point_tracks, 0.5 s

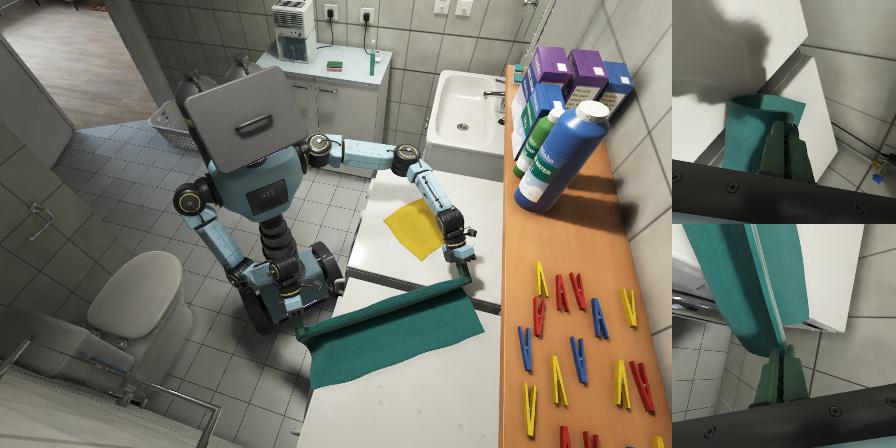R -107 331 1045, 23 96 17, 18 13 -97, 3. L 435 184 1131, 31 93 19, 27 10 -96, 3. Camera 1975, -3 -59 -81
0: (290.6, 293.8, 1.025)
1: (300.1, 327.8, 1.056)
2: (300.8, 331.0, 1.034)
10: (455.4, 244.8, 1.109)
11: (466.4, 278.4, 1.120)
12: (462.1, 276.7, 1.142)

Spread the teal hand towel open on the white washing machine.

0: (294.7, 315.1, 1.025)
1: (304.5, 350.8, 1.042)
2: (305.0, 353.5, 1.023)
10: (456.9, 264.4, 1.110)
11: (472.0, 297.4, 1.112)
12: (467.8, 296.2, 1.132)
